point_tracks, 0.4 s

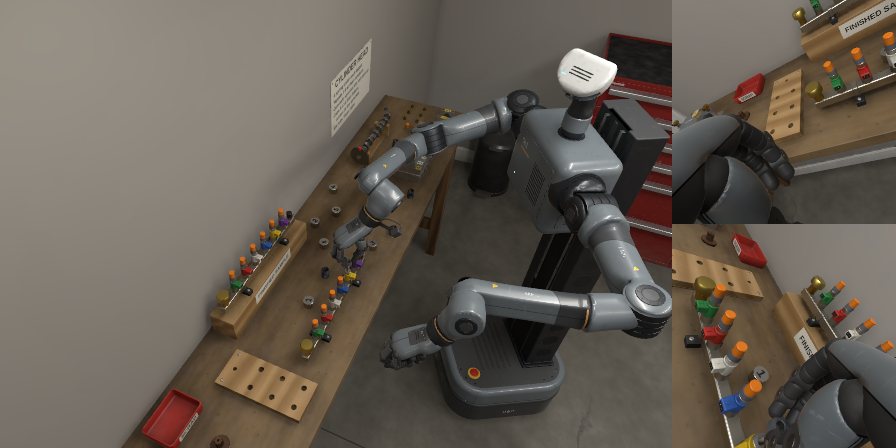R 36 101 1398, 0 71 70, -96 20 -20, 9, tips 17 33 123, 25 58 125, 6 58 124, -14 42 57. L 158 309 1153, 1 71 71, 100 -3 2, 41, tips 17 -18 124, 26 -75 124, 6 -76 125, -13 -40 67. Base. Camera 1194, 0 -71 -71
0: (348.9, 229.1, 1.314)
1: (353.0, 258.3, 1.401)
2: (343.2, 260.5, 1.396)
3: (0.017, 0.033, 0.123)
4: (0.025, 0.058, 0.125)
5: (0.006, 0.058, 0.124)
6: (-0.014, 0.042, 0.057)
10: (408.8, 328.6, 1.068)
11: (417.1, 357.5, 1.153)
12: (390.4, 358.3, 1.152)
13: (0.017, -0.018, 0.124)
14: (0.026, -0.075, 0.124)
15: (0.006, -0.076, 0.125)
16: (-0.013, -0.040, 0.067)
base: (0.000, 0.000, 0.000)

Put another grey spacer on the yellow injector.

0: (348.3, 229.7, 1.322)
1: (350.6, 259.1, 1.409)
2: (343.8, 260.5, 1.405)
3: (0.019, 0.051, 0.117)
4: (0.024, 0.047, 0.121)
5: (0.006, 0.050, 0.121)
6: (-0.013, 0.043, 0.057)
10: (408.8, 328.3, 1.068)
11: (417.0, 357.3, 1.153)
12: (390.4, 358.1, 1.153)
15: (0.006, -0.076, 0.124)
16: (-0.013, -0.040, 0.066)
